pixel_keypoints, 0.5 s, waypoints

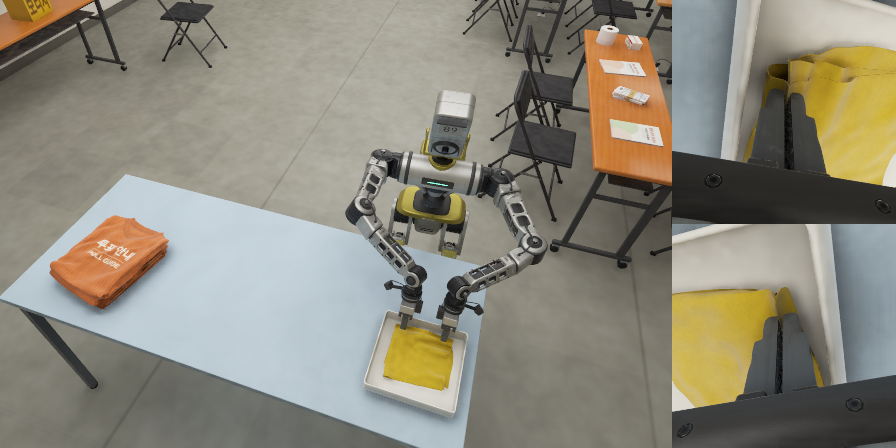R 237 354 1600, -11 87 48, 31 -43 85, 2. L 372 387 1567, -11 87 47, -30 42 -85, 3. Base. Camera 1430, 1 -69 -72

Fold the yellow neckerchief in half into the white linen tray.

R572611492566654495568643503 L614630493606673496607660504 B500500500
